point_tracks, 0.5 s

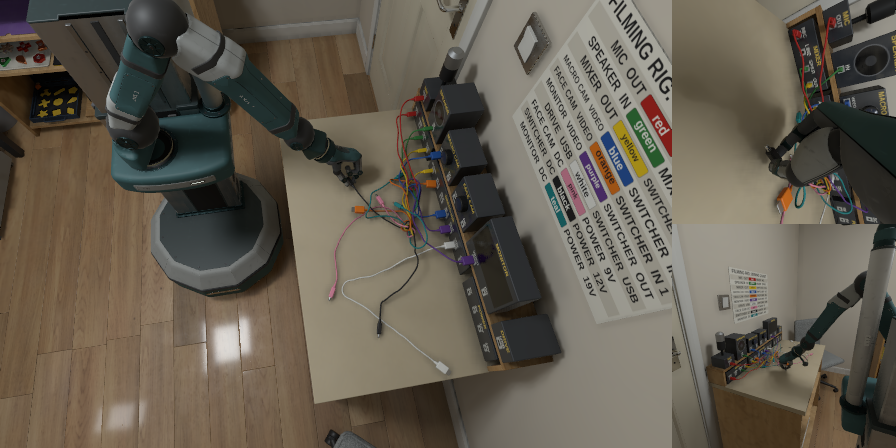R 40 -121 1093, 16 71 69, 90 -40 20, 0, tips 15 38 123, 17 58 125, 7 44 66. Base. Camera 996, 4 -38 -92
0: (342.9, 144.0, 1.010)
1: (346.0, 181.3, 1.091)
2: (352.3, 178.7, 1.095)
3: (0.015, 0.038, 0.123)
4: (0.017, 0.058, 0.125)
5: (0.007, 0.044, 0.066)
base: (0.000, 0.000, 0.000)

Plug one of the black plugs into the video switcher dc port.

0: (342.9, 139.5, 0.995)
1: (346.1, 177.7, 1.076)
2: (352.5, 175.0, 1.080)
3: (0.017, 0.043, 0.122)
4: (0.018, 0.050, 0.123)
5: (0.007, 0.045, 0.063)
